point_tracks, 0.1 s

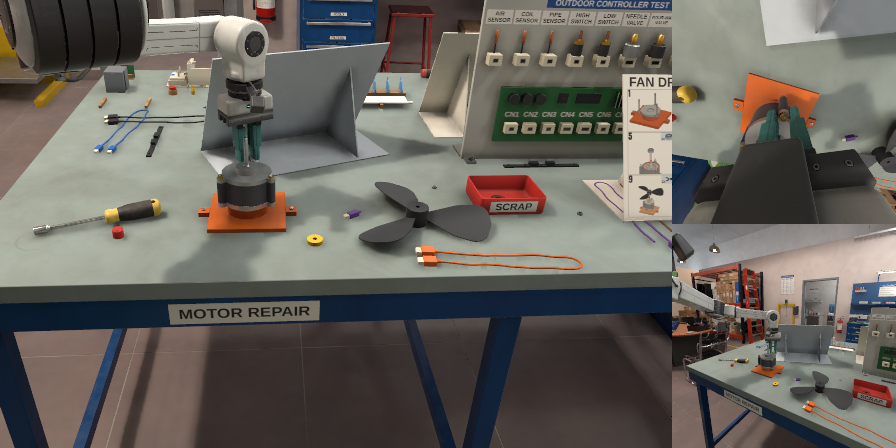R -177 -140 1195, -3 86 51, 84 -25 48, 19. Base. Camera 1479, 4 -86 -51
0: (244.0, 94.6, 1.134)
1: (237.7, 154.8, 1.185)
2: (255.4, 151.0, 1.204)
base: (0.000, 0.000, 0.000)

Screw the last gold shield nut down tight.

0: (243.7, 94.4, 1.134)
1: (240.2, 155.9, 1.180)
2: (252.3, 149.4, 1.209)
